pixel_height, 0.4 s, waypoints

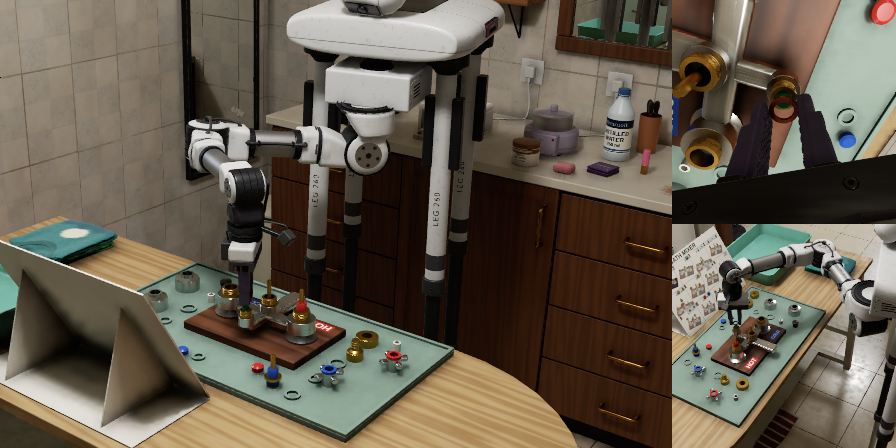R -150 818 1696, 0 100 0, -8 0 -100, 22. Base. Camera 935, 1 36 93, 100 -3 0

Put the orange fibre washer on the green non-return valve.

R245297111500500500488 B500500500
